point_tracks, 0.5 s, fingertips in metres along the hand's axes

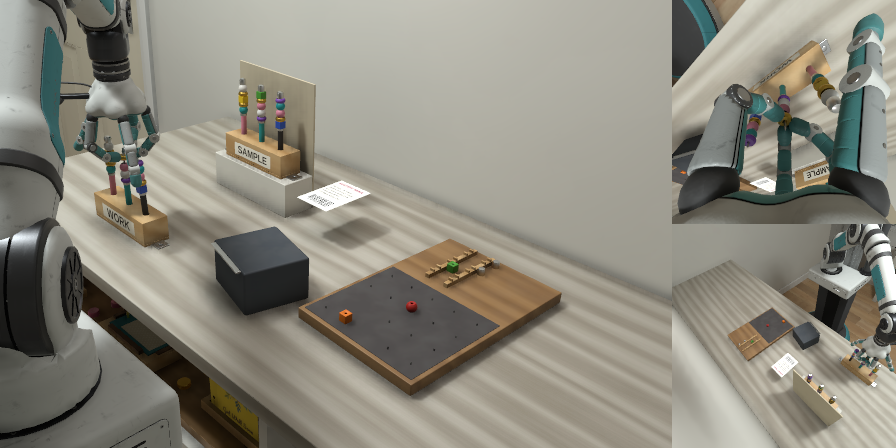R -374 -114 1263, -2 88 48, 71 -33 62, 12, tips 0 -13 132, 100 -32 140, 8 12 132, -8 12 132, -89 -29 145. Base. Camera 622, 3 -89 -46
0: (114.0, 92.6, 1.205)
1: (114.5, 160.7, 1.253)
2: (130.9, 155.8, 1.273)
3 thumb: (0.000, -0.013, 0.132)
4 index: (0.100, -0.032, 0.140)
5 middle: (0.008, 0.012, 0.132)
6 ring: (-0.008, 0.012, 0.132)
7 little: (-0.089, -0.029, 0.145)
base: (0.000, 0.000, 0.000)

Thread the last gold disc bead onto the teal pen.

0: (114.6, 95.9, 1.207)
1: (118.2, 162.8, 1.259)
2: (128.3, 159.7, 1.271)
3 thumb: (0.000, -0.009, 0.129)
5 middle: (0.004, 0.008, 0.127)
6 ring: (-0.004, 0.008, 0.129)
